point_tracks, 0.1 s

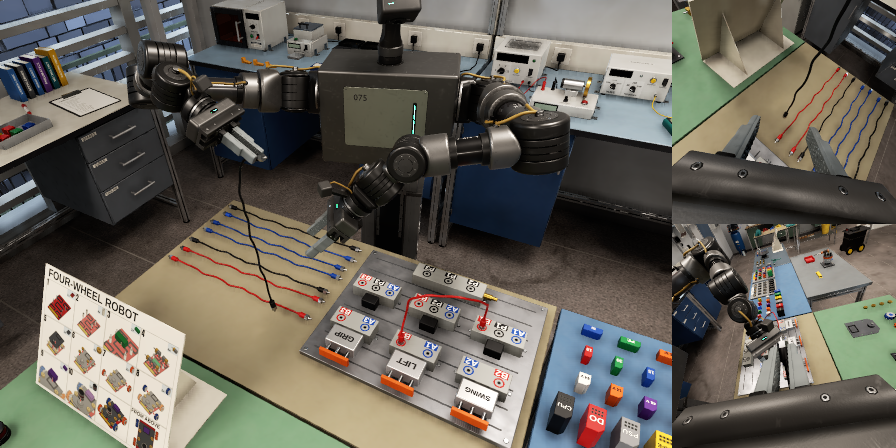R -160 -136 888, 78 63 -4, -49 56 -66, 12. L -51 38 1013, -67 58 46, -1 -63 78, 64. Base. Camera 940, -4 -78 -62
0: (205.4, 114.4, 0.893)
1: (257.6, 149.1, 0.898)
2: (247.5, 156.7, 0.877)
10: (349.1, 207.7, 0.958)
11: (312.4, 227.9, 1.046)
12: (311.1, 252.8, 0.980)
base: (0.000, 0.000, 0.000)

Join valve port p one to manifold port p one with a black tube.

0: (217.2, 104.8, 0.861)
1: (269.4, 142.2, 0.862)
2: (263.0, 147.0, 0.849)
10: (335.2, 214.5, 0.981)
11: (300.4, 233.8, 1.069)
12: (298.5, 258.4, 1.003)
